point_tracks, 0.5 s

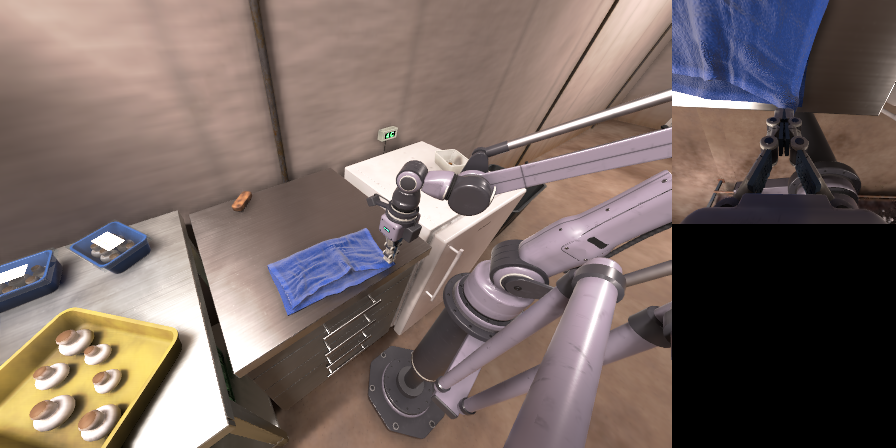R 141 83 585, -1 72 69, 82 -40 42, 0. Camera 521, 0 -73 -69
0: (398.4, 221.3, 0.502)
1: (386.4, 256.6, 0.580)
2: (391.9, 253.1, 0.589)

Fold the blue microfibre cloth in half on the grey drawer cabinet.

0: (399.0, 221.7, 0.504)
1: (382.3, 261.4, 0.571)
2: (396.9, 249.5, 0.600)
